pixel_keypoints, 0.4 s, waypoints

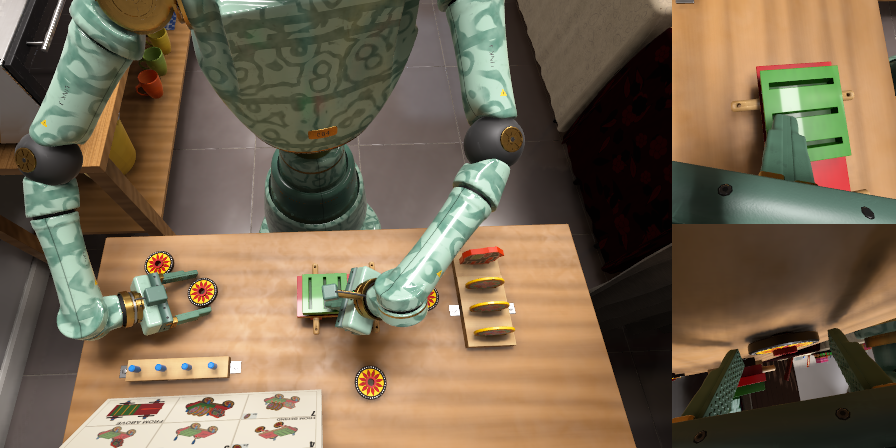R -298 149 879, 75 -11 66, -44 -82 37, 80. L -7 156 803, -52 21 83, 27 -88 39, 0. Base. Camera 885, 1 -42 -91

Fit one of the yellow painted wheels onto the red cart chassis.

R306620505372631504358570504 L530613511497611509494625509 B500500500
